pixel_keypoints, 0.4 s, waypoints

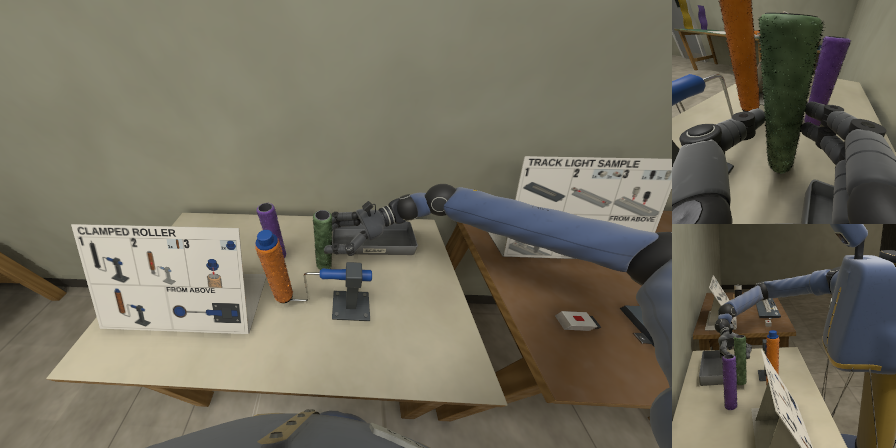R -25 47 678, -93 37 -1, -27 -67 69, 49, tips 0 -36 176, 15 36 178, -15 35 178. Camera 1387, 0 -72 -69

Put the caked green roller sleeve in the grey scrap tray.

R526472449494512453486491426t500527491i500477494m500479495
